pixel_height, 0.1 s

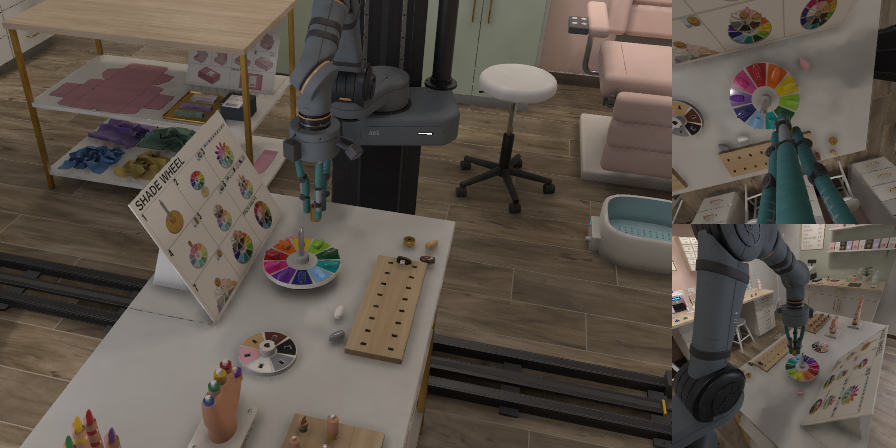R -34 822 1252, 1 100 0, -26 0 97, 23. Base. Camera 985, 1 57 82, 100 -1 0

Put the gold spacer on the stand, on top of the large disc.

R302210172500500501477 B500500500
